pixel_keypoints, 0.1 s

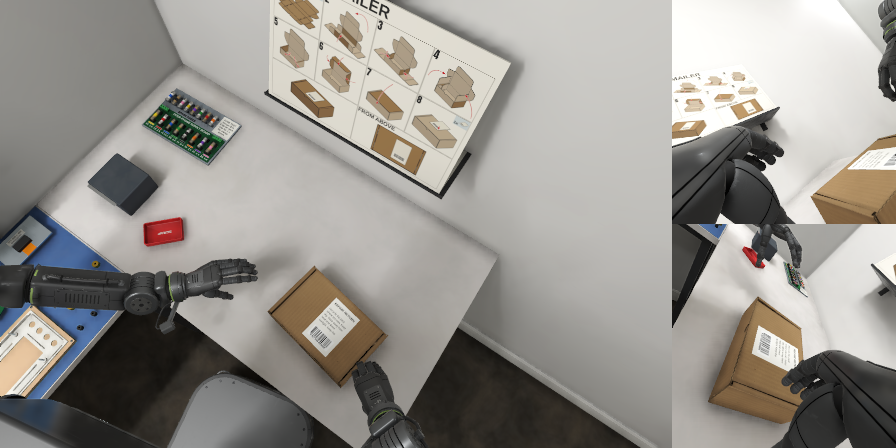R 63 342 898, 7 34 94, -39 -86 34, 73, tips 12 -3 105, 18 82 105, 3 82 105, -10 82 103, -23 82 89. L -211 139 979, 73 21 65, -64 54 55, 81, tips 13 11 103, 18 -89 104, 3 -90 105, -11 -90 103, -23 -88 86. Base. Camera 1112, 0 -37 -93

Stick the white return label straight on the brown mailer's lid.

R531752499541787497521716500t500500500i500500500m500501500r500500500l500501500 L354582501t500500500i500500500m500501501r500500500l500500500 B500500500
